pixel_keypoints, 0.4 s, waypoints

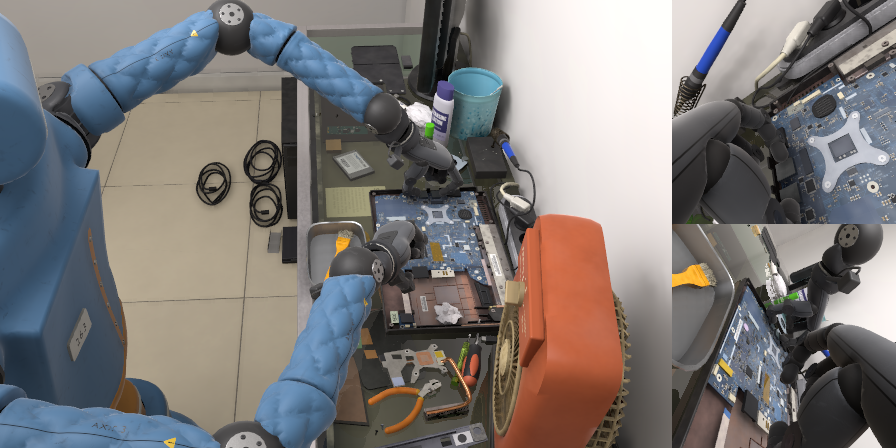R 125 68 1015, 53 46 71, 9 -87 49, 21, tips 17 20 108, 26 72 109, 6 44 75, -13 40 66. L 187 -61 1215, 1 71 70, -98 14 -14, 21, tips 17 -20 109, 26 -70 110, 6 -45 64, -14 -43 56. Camera 823, 0 -71 -70

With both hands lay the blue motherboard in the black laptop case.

R527518477550600475564565472t500499500i500501500m500500500r500500500 L599381500586454501598452499t503481492i498519490m500500500r500500500
